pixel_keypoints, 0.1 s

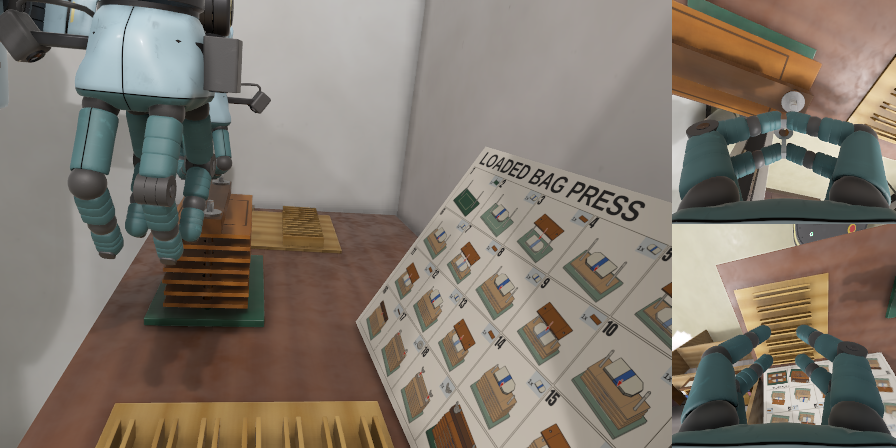R -121 3 327, -9 96 27, 1 -27 96, 25, tips 19 -21 130, 19 21 131, -19 21 131, -19 -21 131. L -181 -50 650, -10 95 28, 47 30 -83, 0, tips 19 7 107, 19 -7 107, -19 -7 107, -19 7 107. Base. Camera 333, 10 -96 -27

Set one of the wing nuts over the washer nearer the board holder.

R316218502303522494330490508i500500500m500500500r500500500 L358308477359454476355449477t500489490i500517483m500517484r500483483 B500500500
